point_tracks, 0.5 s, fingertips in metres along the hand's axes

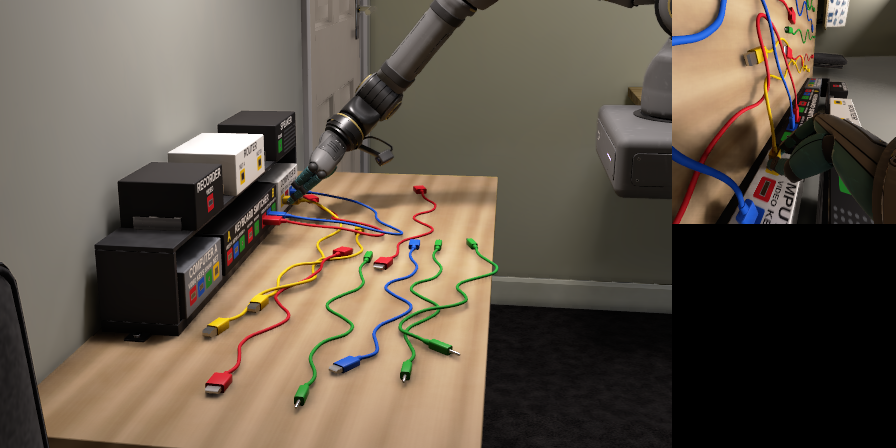R -66 -44 1474, -66 68 33, -21 25 -95, 2, tips 15 29 104, 14 49 106, 5 38 52. Base. Camera 1165, -1 -96 -28
0: (343.0, 142.0, 1.435)
1: (295.0, 193.8, 1.484)
2: (291.6, 196.9, 1.464)
3 thumb: (0.015, 0.029, 0.104)
4 index: (0.014, 0.049, 0.106)
5 middle: (0.005, 0.038, 0.052)
base: (0.000, 0.000, 0.000)

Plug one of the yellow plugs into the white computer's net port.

0: (338.8, 142.4, 1.438)
1: (290.6, 193.8, 1.487)
2: (287.4, 196.6, 1.468)
3 thumb: (0.017, 0.063, 0.086)
4 index: (0.021, 0.014, 0.085)
5 middle: (0.005, 0.037, 0.053)
